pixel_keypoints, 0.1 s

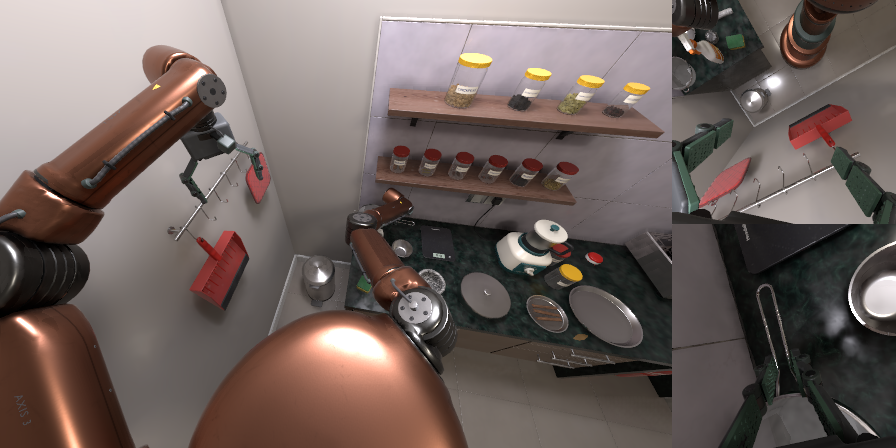R 331 -20 1270, 26 38 89, -19 92 -34, 24. L -273 -93 595, 0 61 79, -82 46 -35, 138. Camera 1076, 0 -61 -79

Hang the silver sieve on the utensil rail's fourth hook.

R554479496556490493556495500 L378388500
